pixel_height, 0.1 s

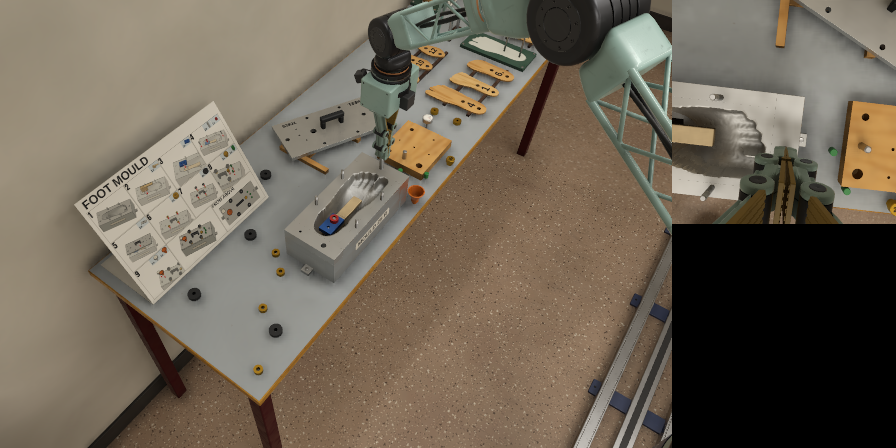R 125 1021 1046, 0 100 0, 61 0 79, 0. Base. Camera 1187, 0 79 62, 100 -1 0

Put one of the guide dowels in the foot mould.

R382151158 B500500500
